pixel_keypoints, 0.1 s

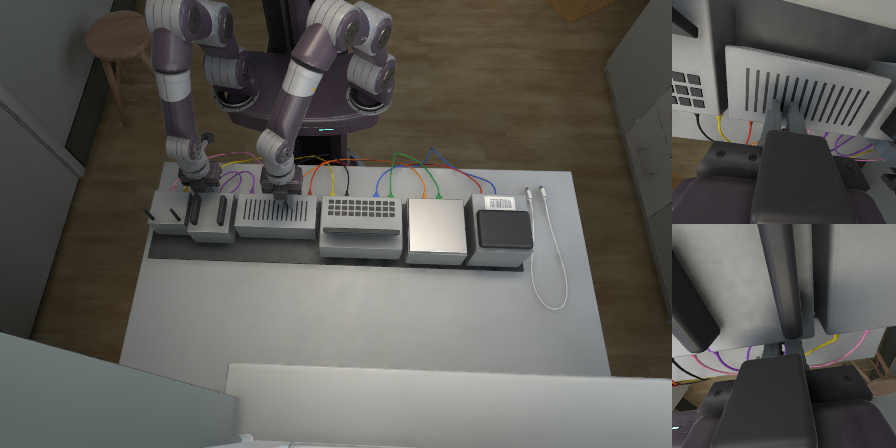R -341 -89 1245, 3 40 92, -100 -2 5, 10. L -128 -56 1172, 1 50 87, -100 -4 3, 12. Base. Camera 1139, -2 -41 -91

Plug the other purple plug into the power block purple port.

R361417498378451498370451497 L445429515443468514459468514 B500500500
